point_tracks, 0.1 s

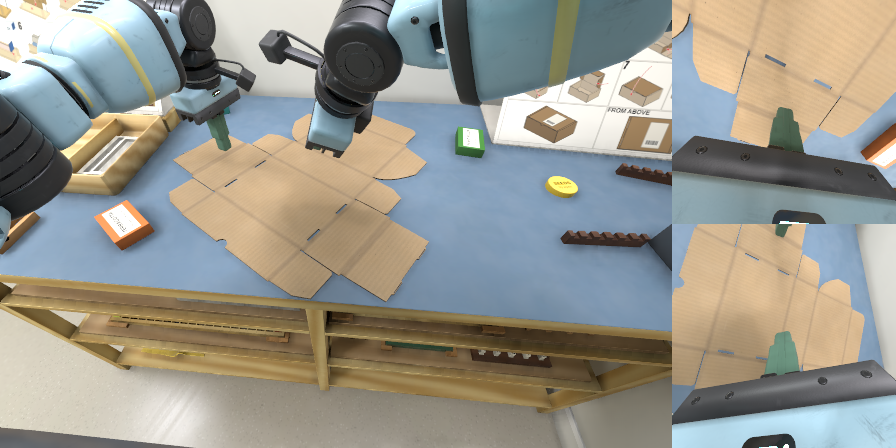R -30 -129 449, -29 18 94, 17 -96 23, 0. L -228 -164 587, 0 66 76, -44 68 -59, 0. Base. Camera 1267, 0 -66 -75
0: (339.7, 93.4, 0.336)
1: (314.7, 145.3, 0.447)
2: (317.0, 133.8, 0.452)
10: (201.9, 81.4, 0.496)
11: (219.3, 144.7, 0.581)
12: (225.9, 139.6, 0.593)
base: (0.000, 0.000, 0.000)

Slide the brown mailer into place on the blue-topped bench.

0: (348.1, 107.2, 0.332)
1: (329.3, 172.1, 0.436)
2: (333.3, 161.8, 0.445)
10: (201.7, 80.9, 0.496)
11: (219.2, 144.3, 0.581)
12: (225.8, 139.2, 0.592)
